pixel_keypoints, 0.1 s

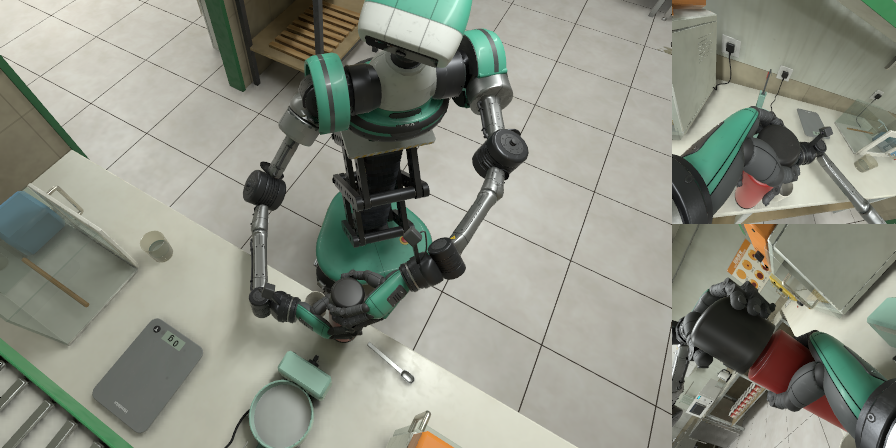R 47 188 902, 91 -36 20, 41 80 -44, 47, tips 16 10 124, 21 75 124, 4 70 125, -13 75 121, -28 93 107. L 9 139 811, -80 -1 60, 36 -81 46, 57, tips 15 -13 124, 21 -84 125, 4 -87 125, -12 -91 121, -28 -103 103. Camera 1022, 0 -49 -87

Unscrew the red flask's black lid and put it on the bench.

R471655501515607497525637504t500531496i500482497m500495498r501494499l499498501 L555611500509581495499621505t503461489i500524496m500517497r500507500l500501500
